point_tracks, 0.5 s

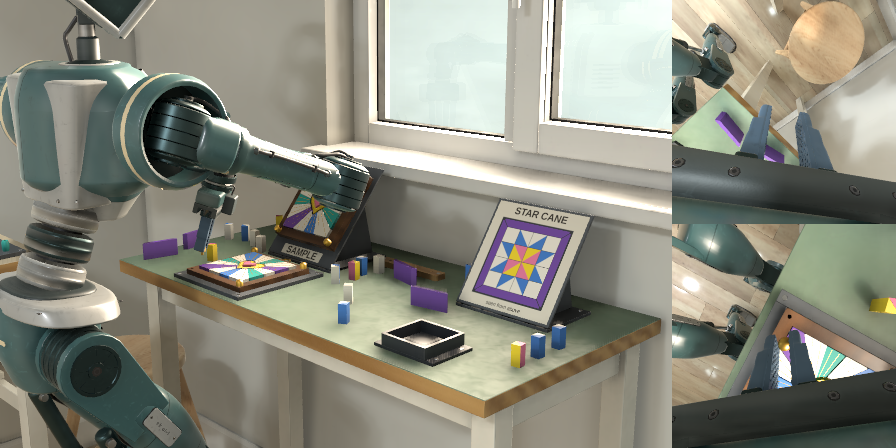R -266 39 1895, -27 93 26, 11 -24 96, 13. L -488 -104 2137, 2 97 24, 18 -24 95, 28. Base. Camera 572, -2 -97 -25
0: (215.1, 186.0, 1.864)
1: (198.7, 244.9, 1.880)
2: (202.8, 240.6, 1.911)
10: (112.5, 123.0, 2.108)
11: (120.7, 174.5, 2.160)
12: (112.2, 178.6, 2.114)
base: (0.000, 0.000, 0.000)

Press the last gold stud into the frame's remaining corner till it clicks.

0: (205.8, 197.3, 1.884)
1: (190.3, 254.8, 1.905)
2: (192.2, 252.0, 1.924)
10: (112.5, 123.1, 2.109)
11: (120.7, 174.6, 2.160)
12: (112.2, 178.7, 2.114)
